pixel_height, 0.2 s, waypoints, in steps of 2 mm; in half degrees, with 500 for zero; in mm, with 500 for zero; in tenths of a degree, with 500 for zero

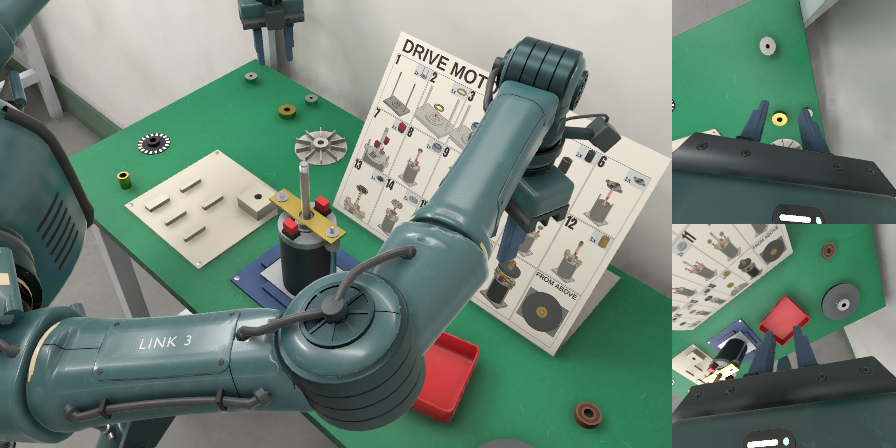R 178 541 489, -1 100 0, 45 0 -89, 26. L -115 690 1093, 1 100 -1, 97 -1 26, 42. Base. Camera 1587, 0 73 69, 100 0 0

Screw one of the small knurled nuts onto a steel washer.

R497239523 L262054435500494500500 B500500500
